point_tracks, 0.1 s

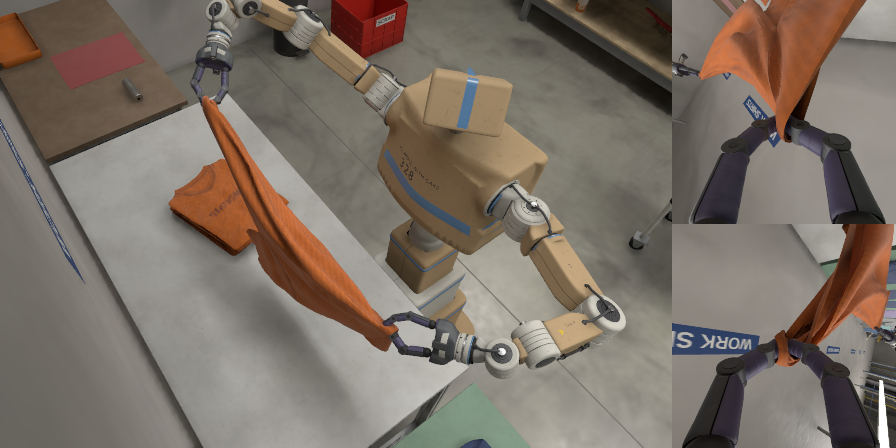R -321 -306 1331, -12 97 -20, 98 15 10, 0, tips 0 -7 147, 0 9 148. L 115 222 1146, -90 -18 40, -17 98 8, 0, tips 0 4 145, 0 -7 148. Base. Camera 1558, 3 -58 -82
0: (214.3, 56.3, 1.355)
1: (202.1, 99.5, 1.330)
2: (210.2, 100.9, 1.332)
3: (0.000, -0.007, 0.147)
4: (0.000, 0.009, 0.148)
10: (443.4, 341.9, 1.099)
11: (387.7, 331.1, 1.147)
12: (389.3, 322.1, 1.145)
13: (0.000, 0.004, 0.145)
14: (0.000, -0.007, 0.148)
base: (0.000, 0.000, 0.000)

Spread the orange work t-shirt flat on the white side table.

0: (214.2, 56.1, 1.355)
1: (202.0, 99.3, 1.330)
2: (210.1, 100.7, 1.332)
3: (0.000, 0.028, 0.122)
4: (0.000, -0.039, 0.109)
10: (443.4, 341.8, 1.099)
11: (387.7, 331.2, 1.147)
12: (389.3, 322.1, 1.145)
13: (0.000, -0.027, 0.123)
14: (0.000, 0.040, 0.108)
